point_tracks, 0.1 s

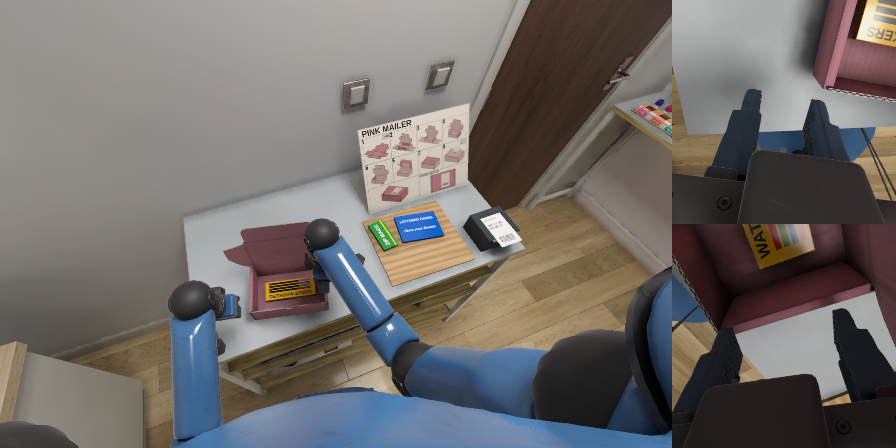R -33 145 839, -1 54 84, -1 -84 54, 71. L -273 228 766, -3 38 92, 99 -12 8, 35. Base. Head -8 56. Camera 887, 0 -56 -83
0: (322.1, 255.7, 0.738)
1: (323.2, 290.5, 0.815)
2: (323.5, 260.0, 0.864)
10: (211.1, 306.5, 0.655)
11: (238.7, 310.8, 0.768)
12: (217.0, 313.8, 0.764)
base: (0.000, 0.000, 0.000)
head: (-0.141, 0.970)

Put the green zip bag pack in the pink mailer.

0: (348.7, 255.5, 0.742)
1: (342.7, 289.8, 0.819)
2: (351.4, 260.8, 0.866)
10: (211.2, 306.5, 0.655)
11: (238.7, 310.8, 0.768)
12: (217.0, 313.8, 0.764)
